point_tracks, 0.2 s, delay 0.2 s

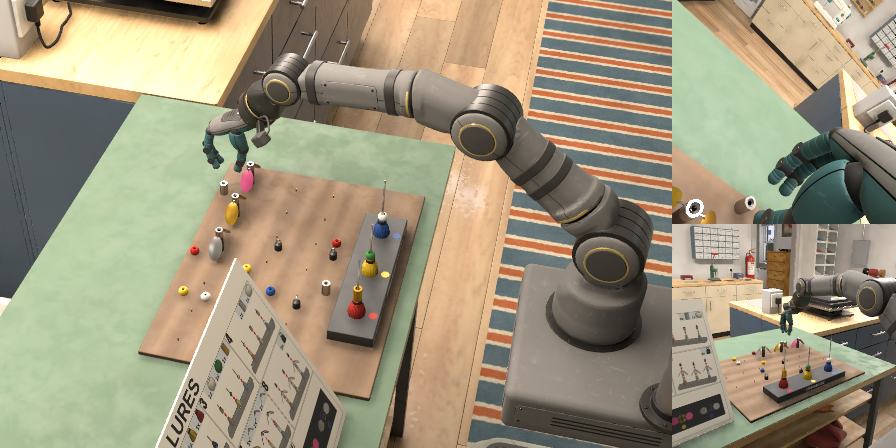R -178 -101 1820, -1 74 67, -92 -28 28, 23, tips 13 22 105, 20 57 106, 5 57 105. Base. Camera 1232, 3 -74 -67
0: (222.9, 102.4, 1.739)
1: (238.4, 165.2, 1.814)
2: (215.2, 158.4, 1.826)
3: (0.013, 0.022, 0.105)
4: (0.020, 0.057, 0.106)
5: (0.005, 0.057, 0.105)
base: (0.000, 0.000, 0.000)

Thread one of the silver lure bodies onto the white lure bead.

0: (217.2, 104.7, 1.748)
1: (232.3, 167.2, 1.823)
2: (209.3, 160.2, 1.835)
